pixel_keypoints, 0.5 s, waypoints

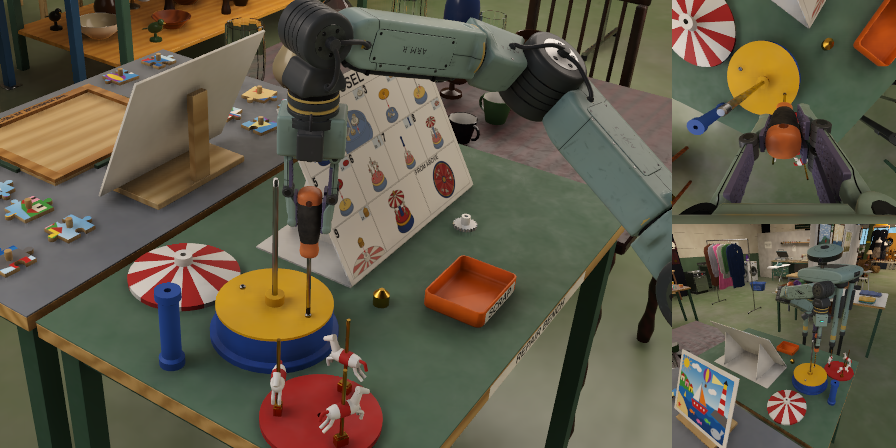R -34 -15 1189, -4 85 53, 100 6 -2, 31. Base. Camera 835, 4 -85 -52

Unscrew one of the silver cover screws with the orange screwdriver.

R477361500466495486482474514 B500500500
